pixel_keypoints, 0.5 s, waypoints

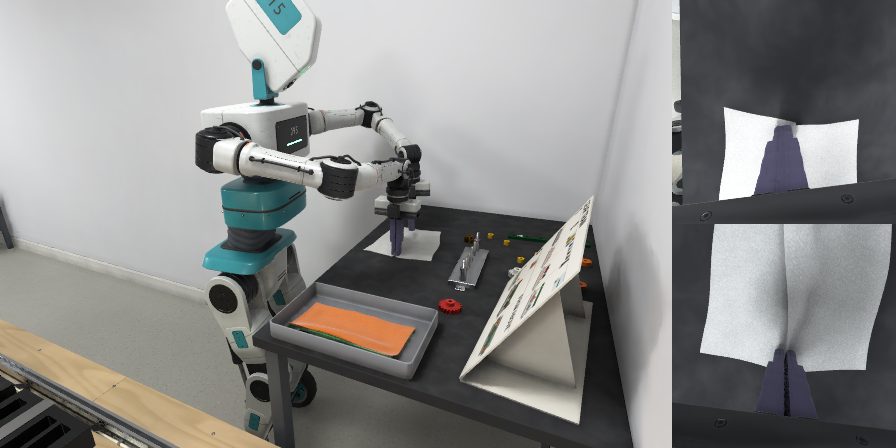R 187 83 1259, 3 94 35, 89 14 -44, 2. L 269 9 1445, 9 94 34, 98 -1 -22, 0. Base. Camera 538, -3 -94 -35

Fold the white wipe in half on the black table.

R560484500557537498561539502 L571449495581497492566497498 B500500500
